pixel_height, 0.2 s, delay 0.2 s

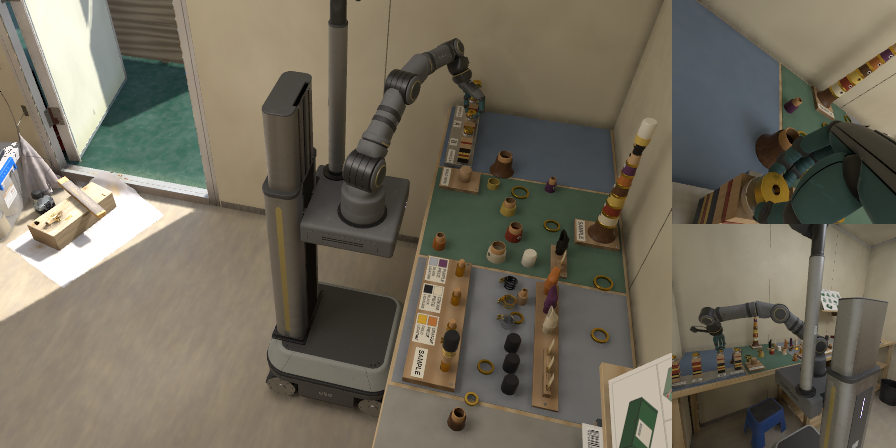R 459 1175 1726, 0 100 0, 72 0 -69, 22, tips 13 21 105, 20 56 105, 5 55 105. Base. Camera 1318, 0 70 71, 100 -1 0

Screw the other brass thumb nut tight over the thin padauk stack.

R472111144501406500485t499514496i500493498m500494498 B500500500
